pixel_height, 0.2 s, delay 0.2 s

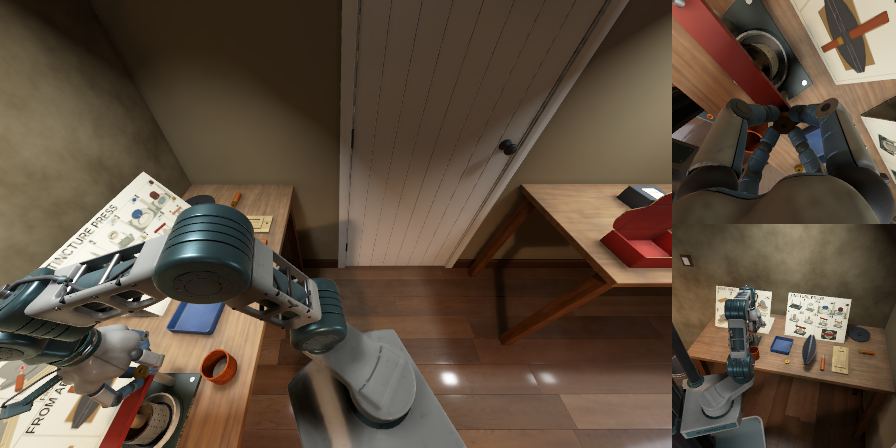R -424 571 112, 0 100 0, -14 0 99, 23, tips 0 -21 157, 22 0 157, 0 21 157, -21 0 157. Base. Camera 715, 0 72 70, 100 0 0

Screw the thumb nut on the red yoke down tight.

R140369145500499500527t500485500i515500500m500514500r487500500 B500500500
